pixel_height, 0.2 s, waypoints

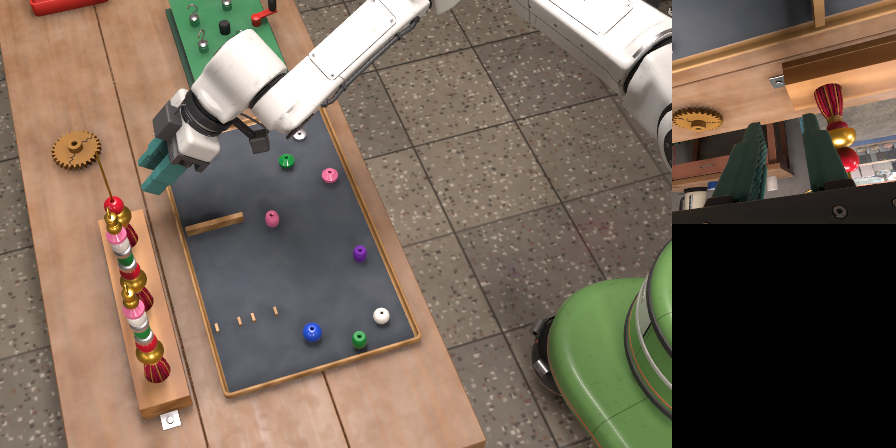R -253 994 764, -63 77 -14, 22 0 -97, 33. Base. Camera 1095, 0 83 56, 100 0 0

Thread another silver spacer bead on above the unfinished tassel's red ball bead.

R161154078500510500500 B500500500
